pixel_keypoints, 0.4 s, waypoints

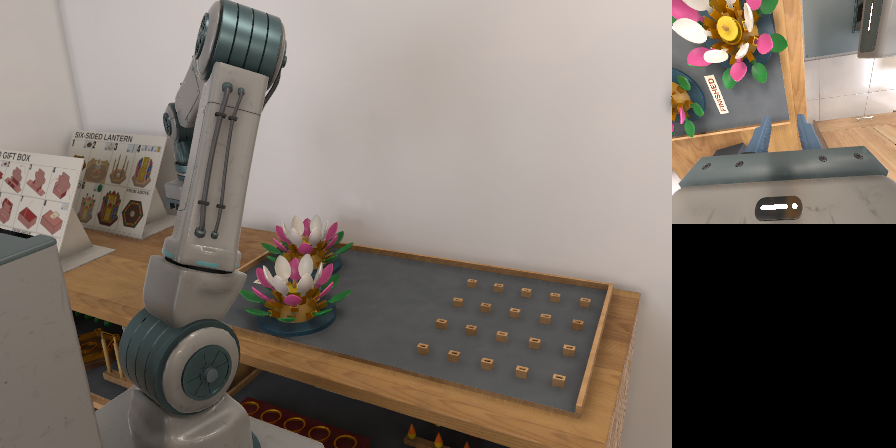R -253 28 1121, 4 94 34, -55 30 -78, 37. Base. Camera 568, -5 -94 -33

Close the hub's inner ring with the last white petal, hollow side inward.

R341420497362506494336518499 B500500500
